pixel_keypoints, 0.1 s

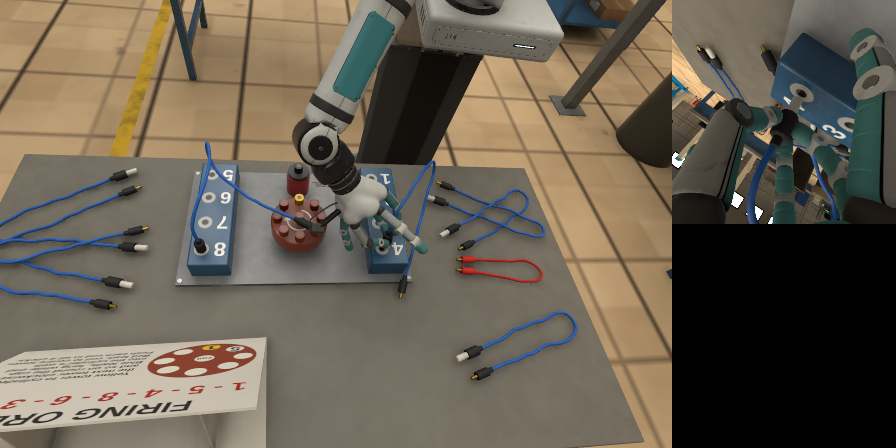R 104 23 751, 55 64 53, 44 -76 47, 16, tips 0 -16 146, 89 -28 145, 10 12 146, -9 13 145, -94 -30 144. Base. Camera 1537, 12 -53 -84

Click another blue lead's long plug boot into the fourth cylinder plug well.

R520456500548523504552511495t498510495i501500499m497496498r506490494l500500500 B500500500
